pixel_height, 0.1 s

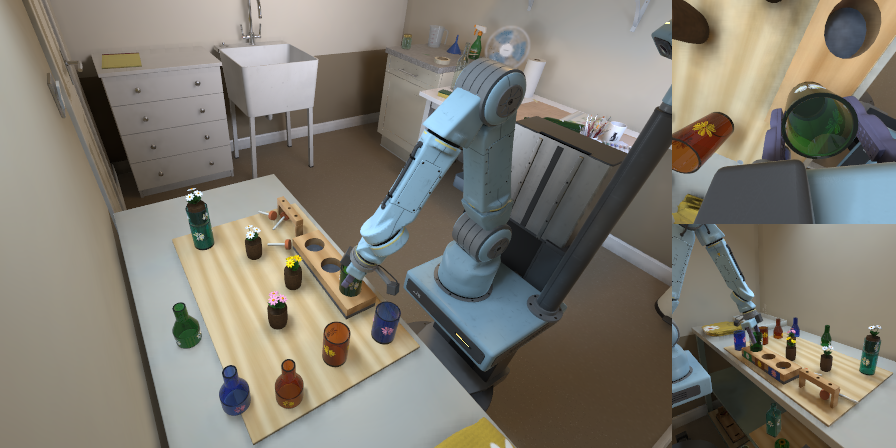R 66 659 605, -33 93 13, 35 0 94, 57. Base. Camera 762, 4 62 78, 100 -6 0

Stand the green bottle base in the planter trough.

R346282096500500500494 B500500500
